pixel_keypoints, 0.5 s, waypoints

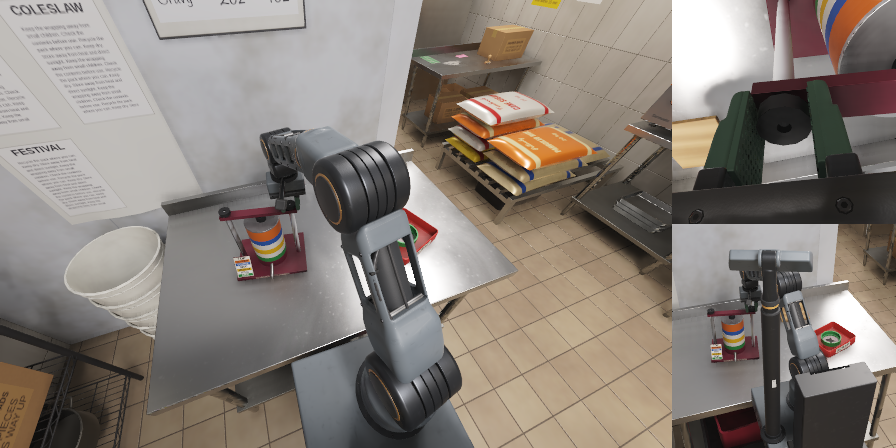R -134 -58 720, -1 67 75, -97 16 -15, 31. Base. Head -18 48. Camera 747, 0 -66 -75

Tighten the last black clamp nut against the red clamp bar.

R447418500456471489451467511 B500500500
